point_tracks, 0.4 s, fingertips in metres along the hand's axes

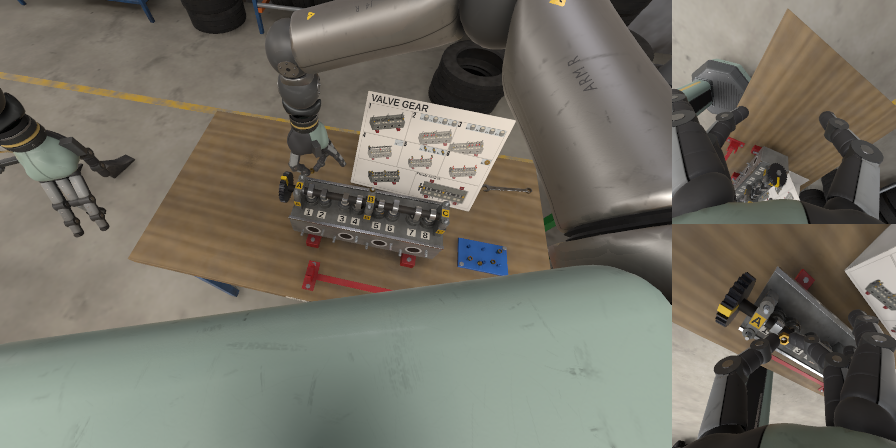R -64 -145 676, 1 45 89, 87 -44 21, 9, tips 0 -14 145, 23 78 145, 0 12 146, -23 81 144. L -504 -73 553, -1 44 90, -29 -86 42, 83, tips 0 52 145, 23 -102 130, 0 -49 146, -23 -102 129. Base. Camera 780, 0 -44 -90
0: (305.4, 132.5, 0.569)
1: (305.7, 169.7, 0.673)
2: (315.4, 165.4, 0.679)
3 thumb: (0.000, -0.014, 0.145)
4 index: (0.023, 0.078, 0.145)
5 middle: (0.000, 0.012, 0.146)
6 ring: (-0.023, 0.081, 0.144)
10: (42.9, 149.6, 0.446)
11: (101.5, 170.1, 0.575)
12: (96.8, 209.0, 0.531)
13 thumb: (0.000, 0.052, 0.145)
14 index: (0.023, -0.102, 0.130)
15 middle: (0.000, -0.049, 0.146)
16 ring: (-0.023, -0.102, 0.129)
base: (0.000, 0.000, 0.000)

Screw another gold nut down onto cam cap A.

0: (291.0, 132.4, 0.580)
1: (295.2, 168.6, 0.684)
2: (301.3, 164.7, 0.690)
3 thumb: (0.000, -0.008, 0.143)
5 middle: (0.000, 0.003, 0.143)
6 ring: (-0.023, 0.082, 0.143)
10: (42.8, 149.8, 0.445)
11: (101.5, 170.2, 0.575)
12: (96.7, 209.3, 0.531)
16 ring: (-0.023, -0.102, 0.130)
